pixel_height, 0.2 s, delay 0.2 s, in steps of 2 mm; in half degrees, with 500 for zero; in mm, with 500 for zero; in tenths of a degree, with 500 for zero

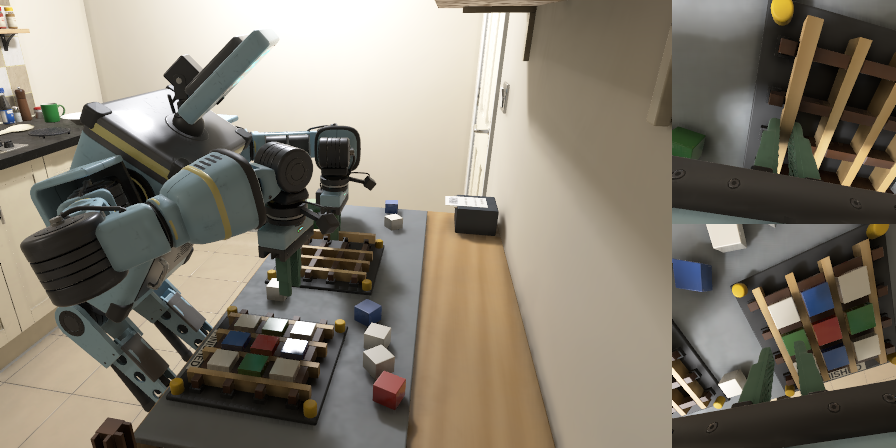R -80 413 705, 1 100 0, -37 0 -93, 24. L -3 487 1076, 1 100 0, -21 0 -98, 11. Base. Camera 1406, 0 39 92, 100 0 0

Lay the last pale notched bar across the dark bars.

R289283496 L334237454500500500489 B500500500
